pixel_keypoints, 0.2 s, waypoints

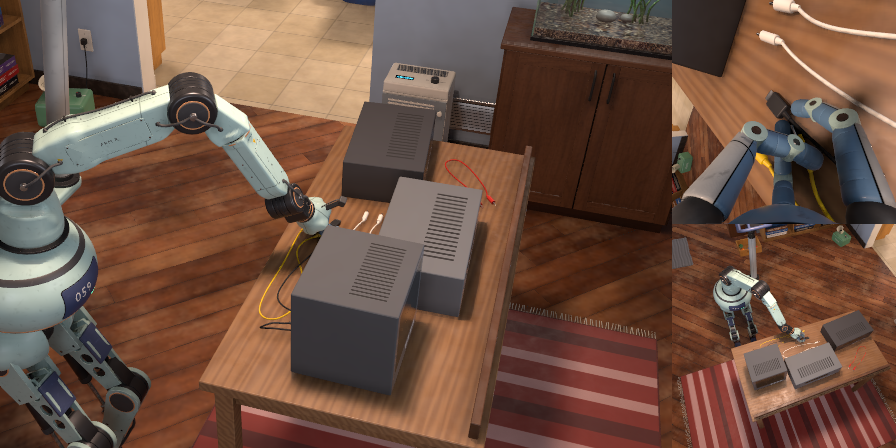R -12 2 2202, 43 22 88, -23 96 -13, 24, tips 0 29 102, 15 9 147, -13 6 145. Base. Camera 1307, 3 -81 -58

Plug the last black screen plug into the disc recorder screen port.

R473486502497485502492517501t500500500i500500500m491518505 B500500500
